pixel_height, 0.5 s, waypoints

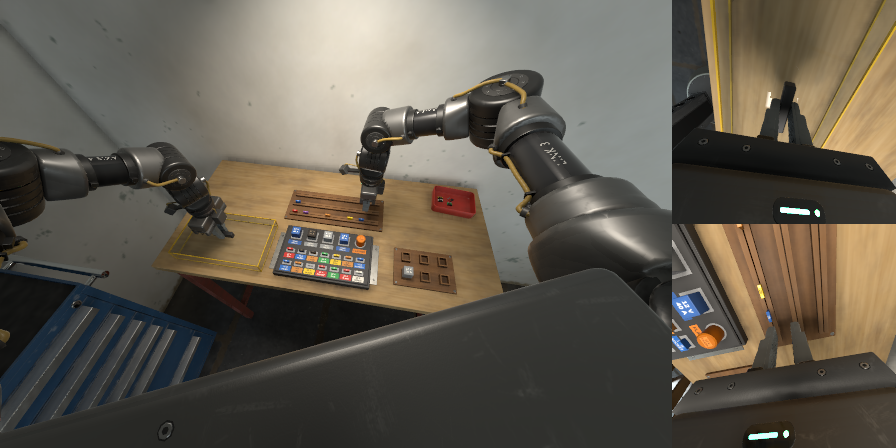R 103 601 486, 0 100 2, 16 -2 99, 20. L -371 620 385, 0 100 0, 16 0 99, 13. Base. Head -14 56. Camera 655, 0 83 56, 100 0 0

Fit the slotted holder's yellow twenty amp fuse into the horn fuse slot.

R349212027498500500500 L221231036500500500487 B500500500
